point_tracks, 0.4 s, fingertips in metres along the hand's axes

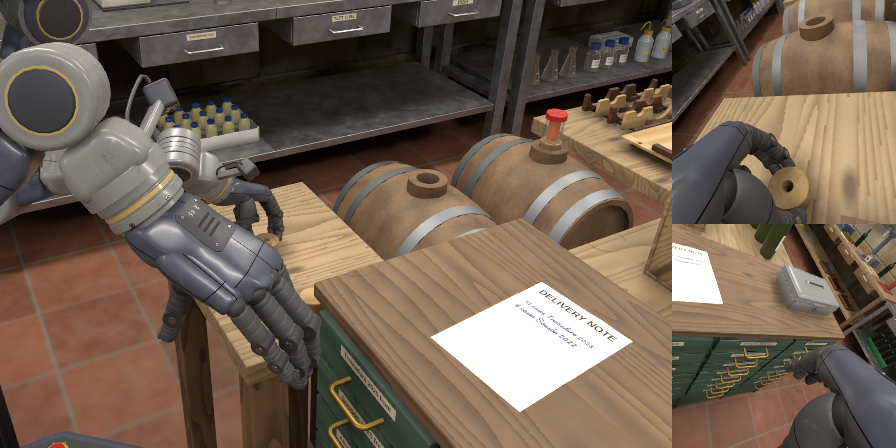R -82 96 573, -4 84 54, 98 14 -16, 96, tips 15 -12 123, 21 106 124, 4 106 125, -13 107 122, -28 104 102. L -122 29 1217, 25 89 39, -46 46 -76, 36, tips 15 -19 124, 24 -70 126, 7 -70 125, -10 -40 62, -21 -40 56. Base. Camera 714, 3 -84 -54
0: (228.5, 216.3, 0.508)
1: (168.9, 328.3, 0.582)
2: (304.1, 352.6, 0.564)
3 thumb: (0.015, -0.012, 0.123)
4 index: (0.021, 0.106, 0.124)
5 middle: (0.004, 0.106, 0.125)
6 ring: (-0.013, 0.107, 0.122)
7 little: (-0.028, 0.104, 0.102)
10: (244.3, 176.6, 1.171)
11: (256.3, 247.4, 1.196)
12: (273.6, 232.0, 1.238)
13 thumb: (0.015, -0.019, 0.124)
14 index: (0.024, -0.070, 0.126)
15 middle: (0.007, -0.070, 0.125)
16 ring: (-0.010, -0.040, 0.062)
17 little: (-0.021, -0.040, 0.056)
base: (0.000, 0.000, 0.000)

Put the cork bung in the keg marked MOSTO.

0: (227.8, 216.4, 0.508)
1: (168.3, 328.6, 0.582)
2: (303.6, 352.9, 0.563)
10: (256.7, 158.7, 1.166)
11: (271.1, 228.0, 1.198)
12: (283.2, 217.0, 1.229)
13 thumb: (0.015, -0.030, 0.123)
14 index: (0.023, -0.065, 0.125)
15 middle: (0.006, -0.063, 0.124)
16 ring: (-0.010, -0.040, 0.058)
17 little: (-0.021, -0.040, 0.053)
